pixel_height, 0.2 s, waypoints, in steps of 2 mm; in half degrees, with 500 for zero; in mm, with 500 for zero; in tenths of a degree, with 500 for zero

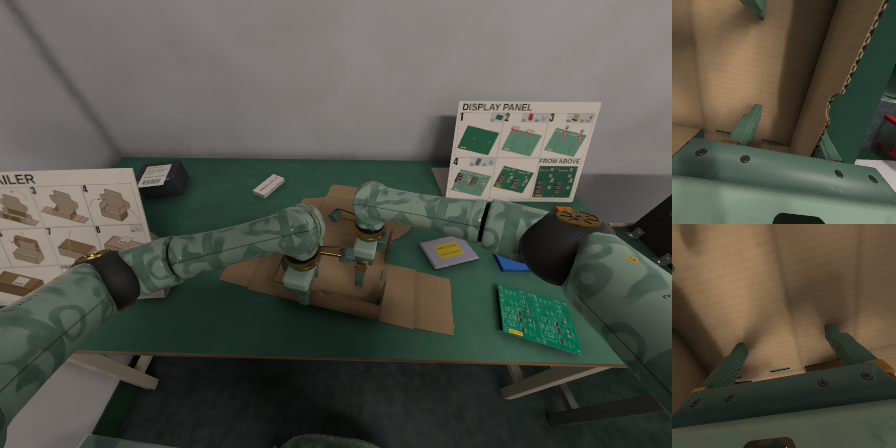R 72 534 365, 0 100 0, 26 0 97, 108. L -62 514 285, 1 100 4, -25 4 -97, 60. Base. Camera 1349, 0 73 69, 100 0 0

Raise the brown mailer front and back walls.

R362264402500501500501 L309290406494500501499 B500500500
